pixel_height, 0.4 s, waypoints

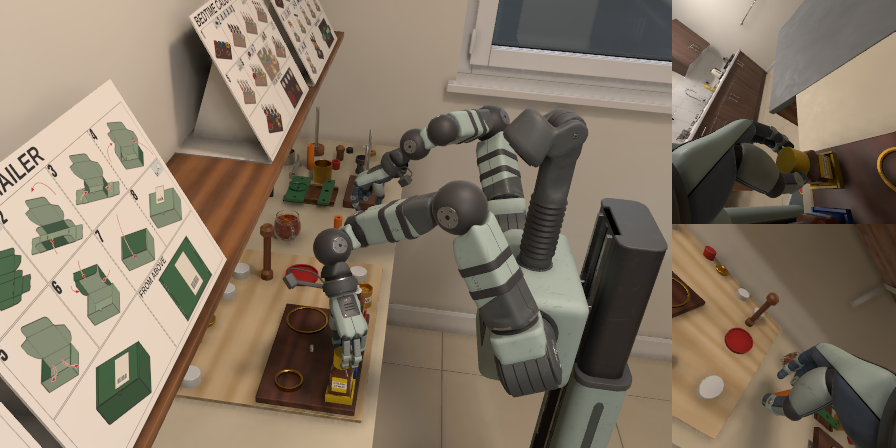R 117 796 1440, 0 100 -1, -96 0 26, 15, tips 13 20 104, 13 58 105, 5 37 62, -8 34 55. L 62 857 984, 1 100 0, -41 0 91, 30, tips 13 -17 104, 20 -59 106, 5 -60 105, -9 -34 56. Base. Camera 977, 3 51 86, 100 -6 0

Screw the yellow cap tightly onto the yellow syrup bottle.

R365207181500500500501t500500500i500500500m500500500r500500500 L341355119500500500482t501482496i499509498m500508497r500500497 B500500500
